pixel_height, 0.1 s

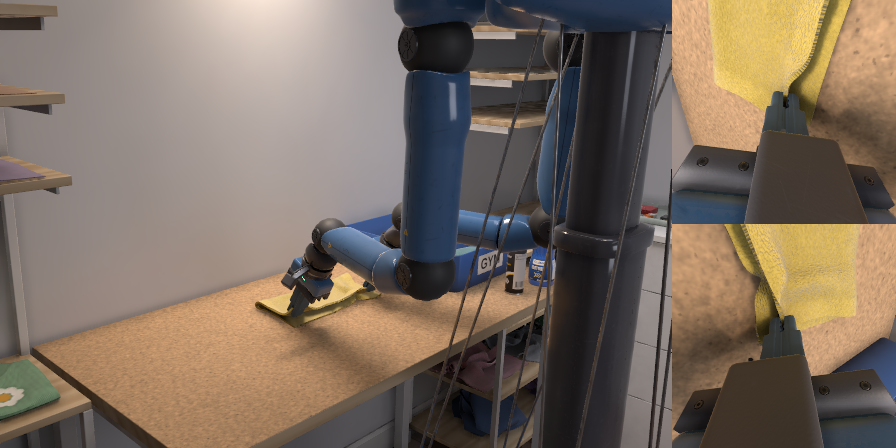R 93 583 1614, -34 87 36, -60 -49 63, 3. L -82 583 1449, -34 87 36, 59 50 -63, 4. Base. Camera 615, 0 26 97, 100 -1 0

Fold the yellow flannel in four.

R370284031501500501497 L295308031501500501502 B500500500
